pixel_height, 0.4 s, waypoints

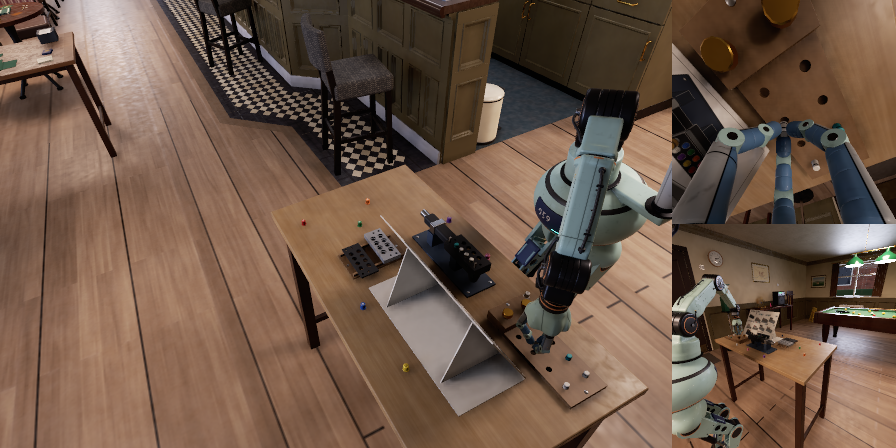R 407 949 584, -1 100 -1, 80 0 -60, 7, tips 0 -12 146, 10 6 146, -9 5 146. Base. Camera 1003, -5 67 74, 100 8 0

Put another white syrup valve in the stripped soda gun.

R507280122500502499493t500508496i490495494m510495494
